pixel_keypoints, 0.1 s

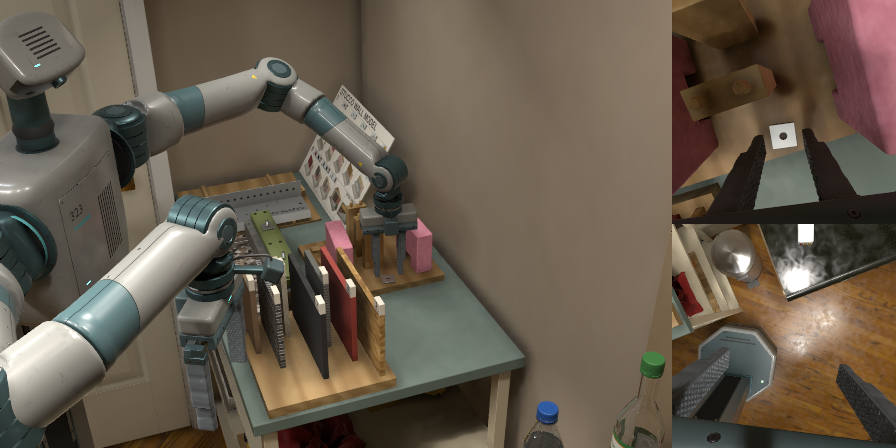R -157 226 1140, 3 86 51, -19 50 -84, 128. L 127 110 1972, 4 86 51, 99 -10 10, 45. Base. Camera 1146, -4 -86 -51

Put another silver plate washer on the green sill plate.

L551507503564568503538572503 B500500500
